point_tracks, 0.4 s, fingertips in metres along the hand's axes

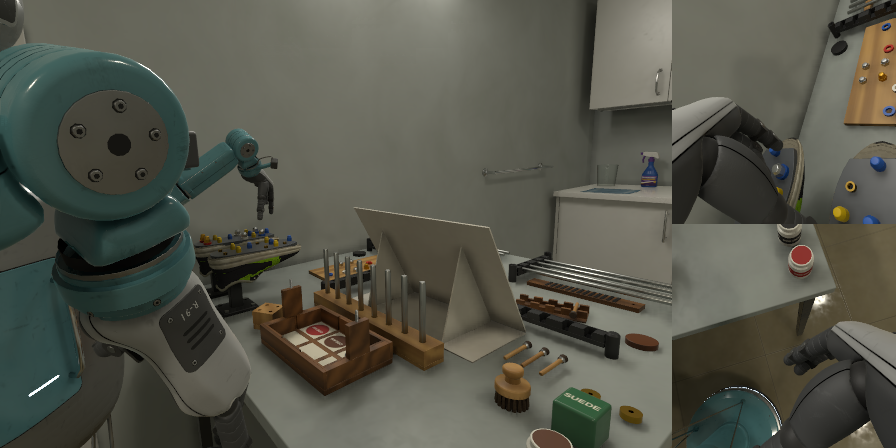R -135 134 300, -55 58 60, 74 67 4, 96, tips 15 -12 123, 21 106 124, 4 106 125. L -207 -34 1126, 4 98 18, -14 19 -97, 62, tips 15 7 125, 14 -98 126, 6 -44 74. Base. Camera 416, -4 -98 -18
0: (220.3, 330.2, 0.228)
1: (107.2, 344.7, 0.298)
2: (219.4, 440.2, 0.303)
3 thumb: (0.015, -0.012, 0.123)
4 index: (0.021, 0.106, 0.124)
5 middle: (0.004, 0.106, 0.125)
10: (261.9, 170.5, 1.104)
11: (260.5, 213.7, 1.086)
12: (269.4, 209.3, 1.166)
13 thumb: (0.015, 0.007, 0.125)
14 index: (0.014, -0.098, 0.126)
15 middle: (0.006, -0.044, 0.074)
base: (0.000, 0.000, 0.000)

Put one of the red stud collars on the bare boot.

0: (220.7, 330.7, 0.228)
1: (107.5, 345.1, 0.298)
2: (219.7, 440.6, 0.303)
10: (265.5, 170.4, 1.105)
11: (263.8, 213.7, 1.084)
12: (273.0, 209.0, 1.170)
13 thumb: (0.015, 0.009, 0.124)
14 index: (0.015, -0.101, 0.125)
15 middle: (0.006, -0.043, 0.074)
